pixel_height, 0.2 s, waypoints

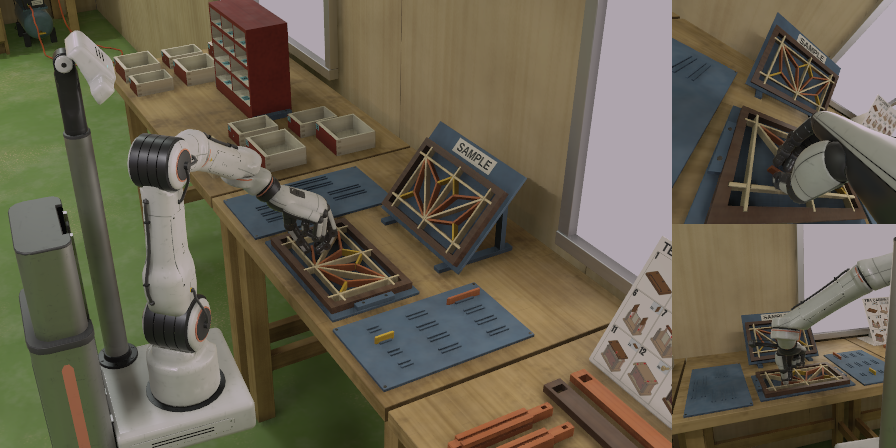R -86 1204 1913, 10 99 1, 99 -10 10, 7, tips 21 52 176, 33 80 178, 8 81 177, -15 61 80, -31 60 72. Base. Camera 1233, -1 51 86, 100 2 0

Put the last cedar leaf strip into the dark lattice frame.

R311240042t500500500i500500500m500501500r501500499l499500500 B500500500
